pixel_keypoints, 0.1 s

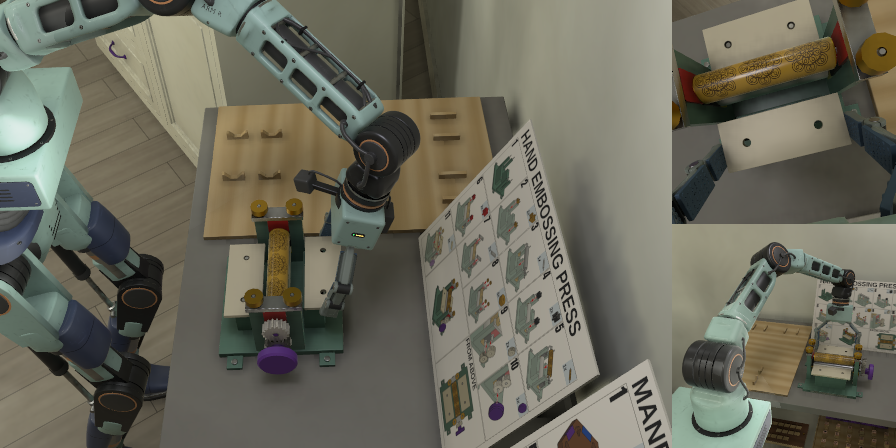R -13 75 1212, -28 63 72, -2 -75 66, 135. Base. Camera 1046, -3 -65 -76

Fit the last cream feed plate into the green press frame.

R501501503481633506480520500 B500500500
